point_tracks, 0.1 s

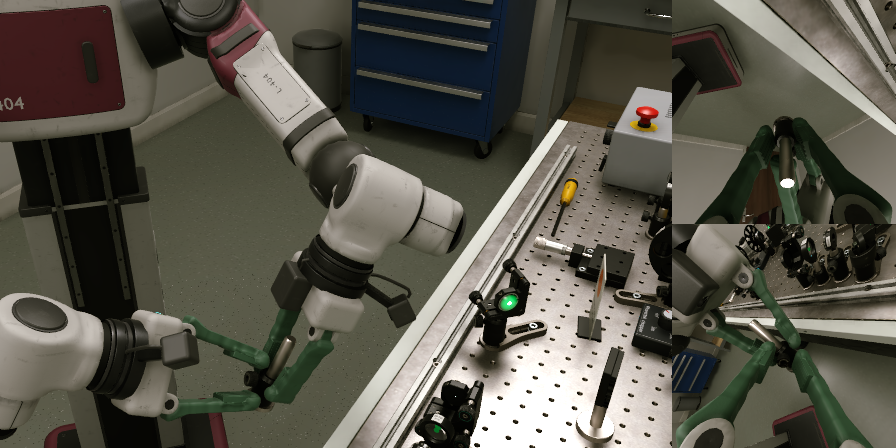R -87 150 706, 78 26 57, -21 97 -15, 23. L -59 151 723, -44 83 33, 36 50 -79, 23. Camera 582, 1 -85 -53
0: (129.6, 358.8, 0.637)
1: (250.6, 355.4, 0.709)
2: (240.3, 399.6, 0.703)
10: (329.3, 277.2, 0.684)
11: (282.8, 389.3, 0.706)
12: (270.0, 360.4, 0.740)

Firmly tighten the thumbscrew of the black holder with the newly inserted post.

0: (121.9, 357.1, 0.633)
1: (247.4, 340.2, 0.707)
2: (230.6, 412.4, 0.697)
10: (329.6, 276.3, 0.683)
11: (280.8, 384.1, 0.710)
12: (271.9, 363.9, 0.734)
